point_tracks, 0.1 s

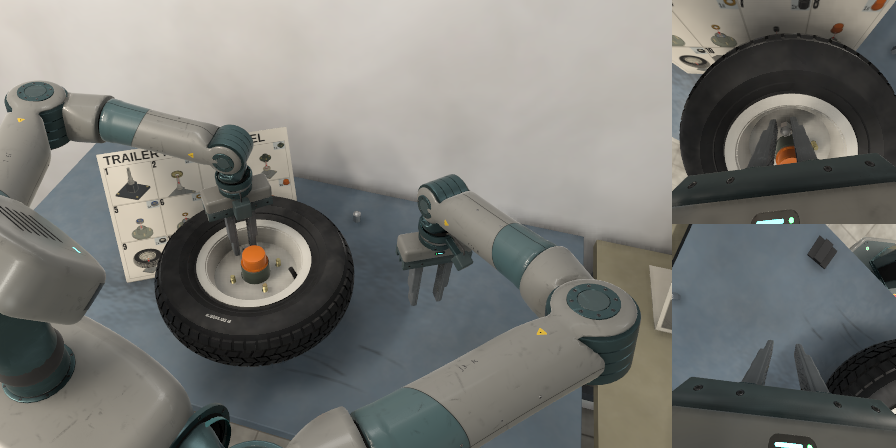R 175 140 1157, -1 70 72, -98 15 -16, 39. L -193 46 1243, -1 69 72, 91 -29 29, 25. Base. Camera 1086, 1 -69 -72
0: (432.1, 253.9, 1.071)
1: (438.6, 291.7, 1.161)
2: (409.8, 296.8, 1.152)
10: (237.2, 203.9, 1.156)
11: (253.5, 241.5, 1.249)
12: (233.0, 247.8, 1.236)
base: (0.000, 0.000, 0.000)

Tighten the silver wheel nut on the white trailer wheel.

0: (432.0, 254.0, 1.070)
1: (438.6, 291.8, 1.161)
2: (409.8, 296.9, 1.151)
10: (235.1, 204.8, 1.154)
11: (247.4, 238.9, 1.254)
12: (235.2, 252.8, 1.227)
